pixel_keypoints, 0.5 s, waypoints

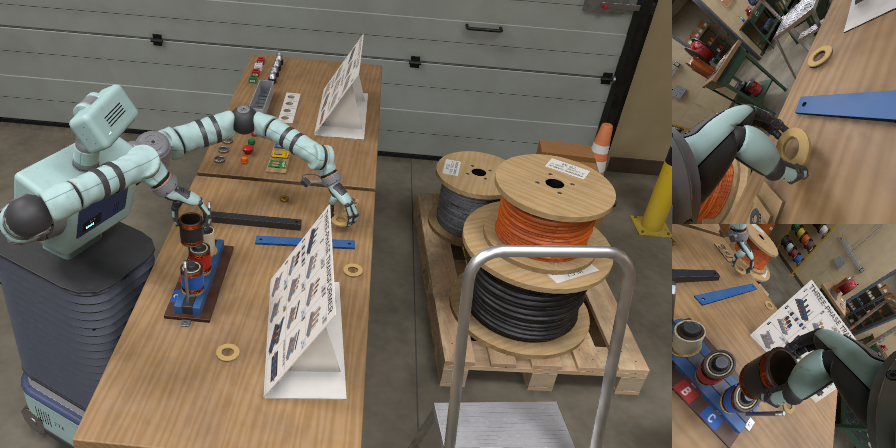R -365 -3 1743, -7 82 57, 100 2 9, 51, tips 13 8 105, 18 72 105, 3 72 105. L 15 -16 2150, -7 82 57, -83 -37 43, 53, tips 12 -7 105, 18 -73 106, 3 -72 105. Base. Camera 2085, 6 -82 -58

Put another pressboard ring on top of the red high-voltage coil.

R366414579358474573379468580t501516498i499488499m500495499 L506442500496485499511496501t501494500i500504500m500502500 B500500500
